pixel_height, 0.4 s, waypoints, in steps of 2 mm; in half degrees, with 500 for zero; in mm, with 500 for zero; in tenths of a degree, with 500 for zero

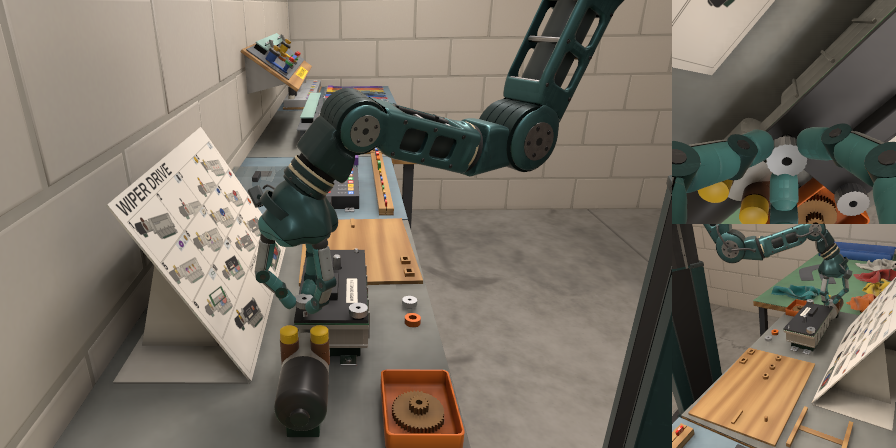R -50 360 599, 0 100 0, 98 0 22, 19, tips 0 -17 152, 16 9 152, -16 9 153. Base. Camera 1329, -1 39 92, 100 2 0

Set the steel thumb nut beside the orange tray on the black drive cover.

R302302480500500500485t500510495i481494490m521491488
